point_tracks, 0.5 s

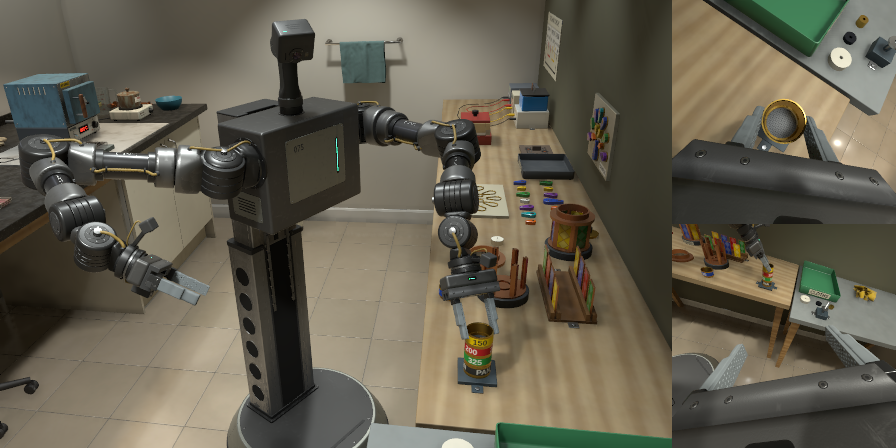R -264 131 1103, 90 42 8, 7 2 -100, 110. L 295 221 1194, 16 96 -22, -98 13 -16, 55. Base. Camera 1673, -5 -91 -42
0: (138.0, 265.8, 1.094)
1: (201.8, 287.4, 1.168)
2: (190.5, 297.2, 1.038)
10: (465.9, 273.0, 1.221)
11: (461.2, 332.9, 1.188)
12: (495.2, 327.1, 1.200)
base: (0.000, 0.000, 0.000)

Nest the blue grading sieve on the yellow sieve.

0: (138.1, 265.7, 1.094)
1: (201.9, 287.4, 1.168)
2: (190.6, 297.1, 1.038)
10: (465.8, 273.0, 1.221)
11: (454.2, 334.2, 1.186)
12: (501.9, 326.1, 1.203)
